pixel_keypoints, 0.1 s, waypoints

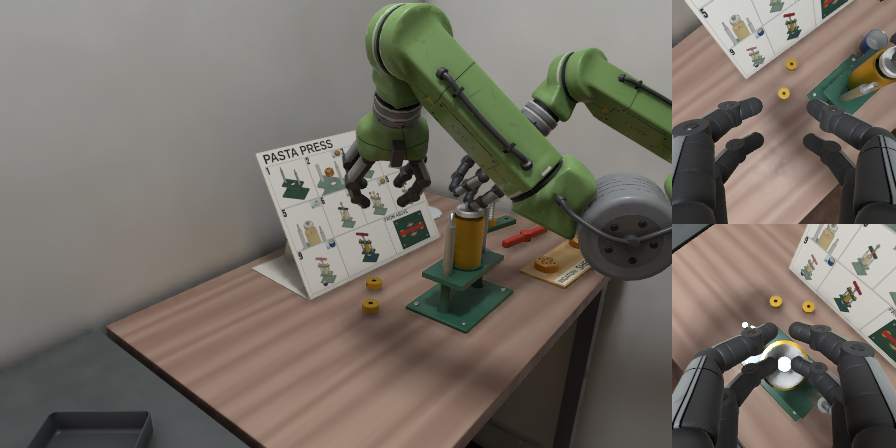R 220 -52 922, -65 72 26, -6 -39 92, 9, tips 18 -12 147, 18 12 146, -18 14 147, -18 -14 147. L 68 -50 796, -4 59 80, 100 -4 8, 38, tips 18 27 147, 18 -27 146, -18 -27 146, -18 27 146. Base. Camera 522, 0 -92 -39

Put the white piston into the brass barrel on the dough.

R678379503630464500624454505t500500500i500500500m500486494r500513495 L556359499567446500525449500i500500500m500500500r500500500 B500499500
